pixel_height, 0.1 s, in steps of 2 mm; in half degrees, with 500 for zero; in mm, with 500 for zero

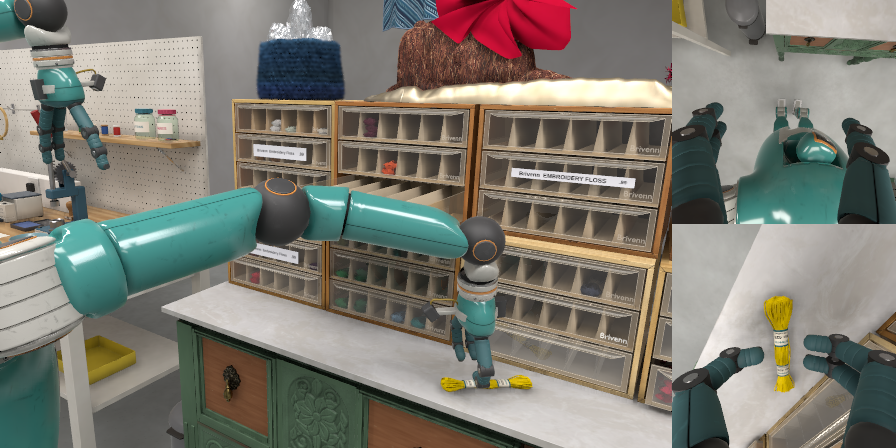R 229 438 781, 7 98 16, -7 -16 99, 38, tips 0 -29 130, 12 27 130, -12 27 130. L -441 110 896, 7 99 11, 83 0 -56, 126, tips 0 75 145, 12 -74 147, -12 -74 147. Camera 1391, 0 24 97, 100 -1 0

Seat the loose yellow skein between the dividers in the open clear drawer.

R468370475t500500500i500500500m500500500 L075156641
